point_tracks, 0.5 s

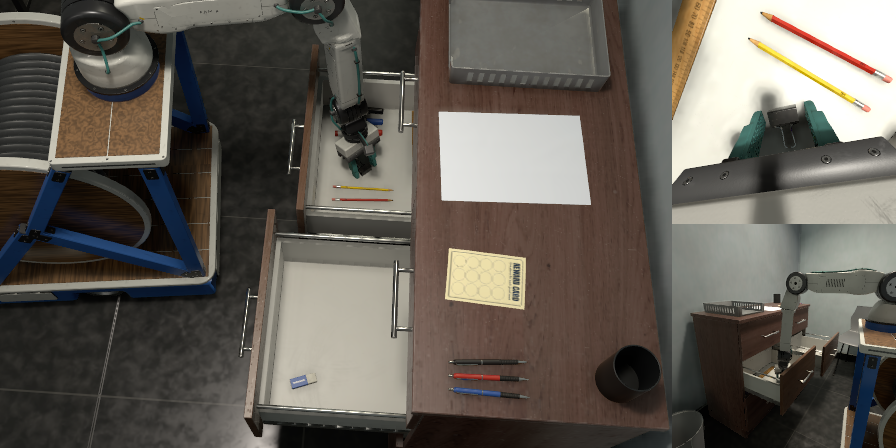R 77 -154 2007, 21 64 74, -78 57 -27, 51. Camera 2155, 1 -42 -91
0: (355.1, 134.5, 1.918)
1: (373.2, 159.6, 2.017)
2: (353.3, 173.7, 1.997)

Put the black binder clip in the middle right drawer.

0: (355.1, 134.5, 1.918)
1: (366.1, 164.6, 2.009)
2: (360.5, 168.6, 2.004)
